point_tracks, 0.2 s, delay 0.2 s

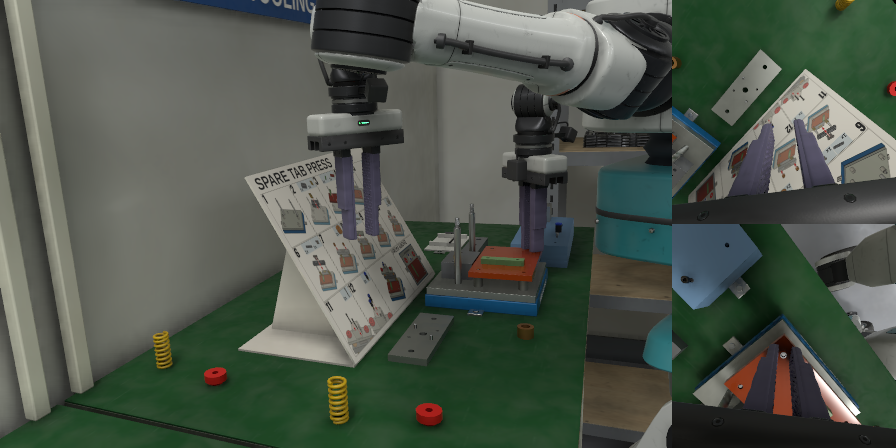R 363 36 1087, 6 97 21, 30 19 -93, 15. L 36 7 850, 6 97 22, -89 15 -43, 26. Base. Camera 370, -6 -97 -22
0: (532.1, 178.3, 1.062)
1: (525.6, 240.6, 1.104)
2: (537.2, 244.8, 1.071)
10: (355.5, 144.3, 0.824)
11: (346.0, 230.0, 0.841)
12: (373.6, 225.1, 0.860)
base: (0.000, 0.000, 0.000)

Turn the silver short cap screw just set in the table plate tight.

0: (532.0, 178.0, 1.062)
1: (523.0, 240.8, 1.101)
2: (539.1, 244.0, 1.073)
10: (355.5, 144.2, 0.824)
11: (346.0, 229.9, 0.841)
12: (373.6, 225.0, 0.860)
